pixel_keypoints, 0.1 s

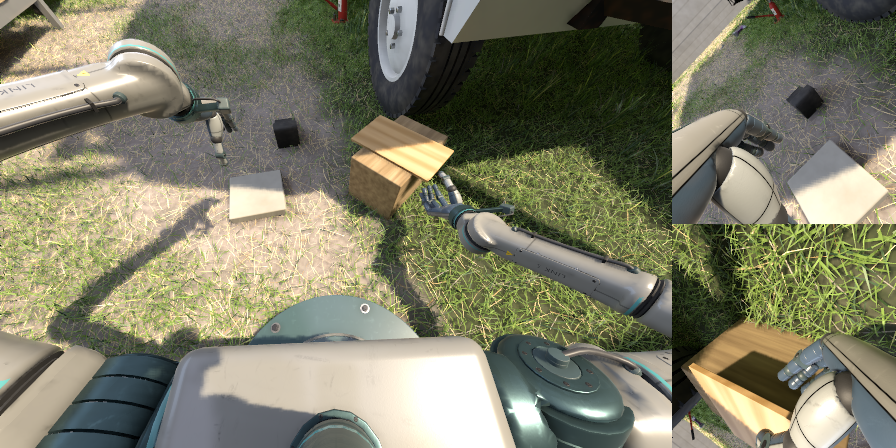R 299 -121 659, -22 -91 34, 4 35 94, 55, tips 15 13 122, 21 82 123, 4 82 123, -13 83 119, -27 84 106. L -256 -193 534, 0 51 86, 6 86 -51, 93, tips 15 10 122, 21 -103 119, 4 -105 123, -13 -106 119, -28 -102 98. Camera 699, 0 -51 -86

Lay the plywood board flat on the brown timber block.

R633504468618438465606456469t500500500i500500500m500500500r500500500l500500500 L367302500388403500396355500
